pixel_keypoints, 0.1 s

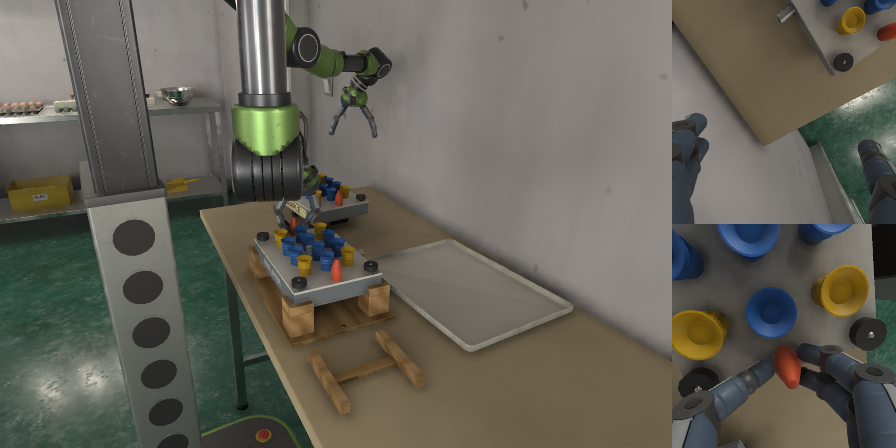R -99 4 1071, -13 93 35, -96 -2 -29, 17, tips 0 -16 144, 12 20 146, -12 16 146. L 60 -316 1523, -1 92 39, -98 -8 16, 126, tips 0 75 145, 12 -74 147, -12 -74 147. Base. Camera 535, 1 -92 -38

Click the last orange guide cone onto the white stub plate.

R463415491468488493448488489t500492501i500504500m500507500 L517308500 B500500500
